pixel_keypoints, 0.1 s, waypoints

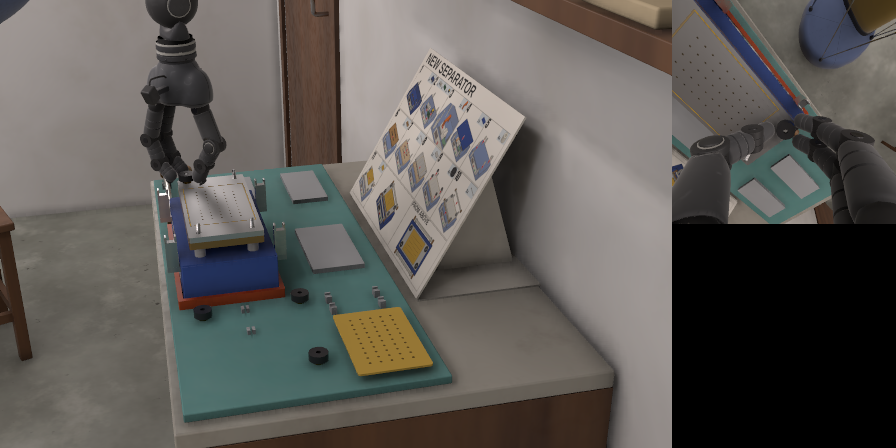R -237 -88 1473, 2 91 41, -87 -18 46, 24, tips 0 -24 176, 15 22 178, -15 23 178. Base. Camera 650, -2 -91 -41

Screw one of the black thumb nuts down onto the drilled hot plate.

R345307500362418504339414497t500501500i500500500m500500500
